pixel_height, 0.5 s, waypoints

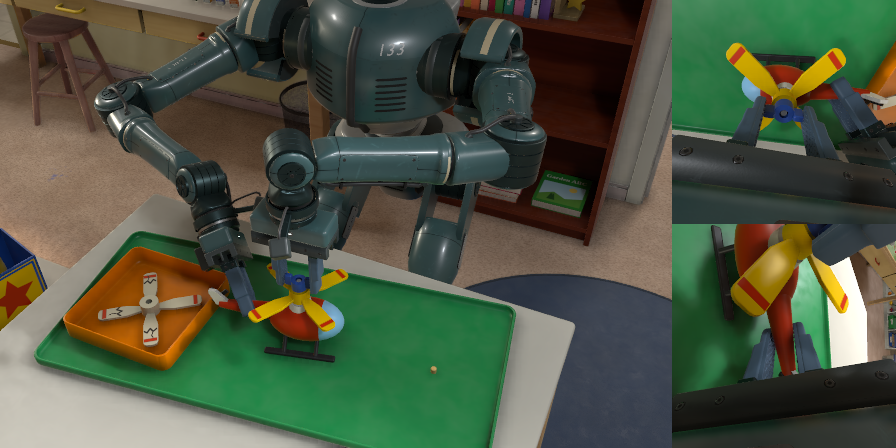R -152 788 764, 36 64 -68, -7 -71 -70, 22. L -73 717 749, 0 100 0, -93 0 37, 42. Base. Camera 848, -2 64 77, 100 3 0

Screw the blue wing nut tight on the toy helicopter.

R248307059500500500525 L298278130500504500520 B500500500
